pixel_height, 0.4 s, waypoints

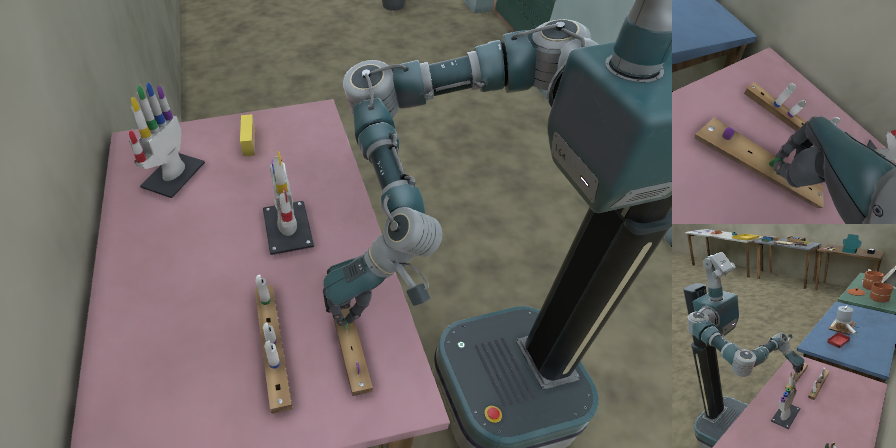R -11 810 496, -7 100 -3, -98 -7 -20, 0, tips 15 39 124, 18 53 126, 7 44 67, -10 40 59, -21 40 54. Base. Camera 856, -3 74 67, 100 4 0

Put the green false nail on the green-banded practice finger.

R344314056t502513496i501487495m500501496r500501498l500501497 B500500500
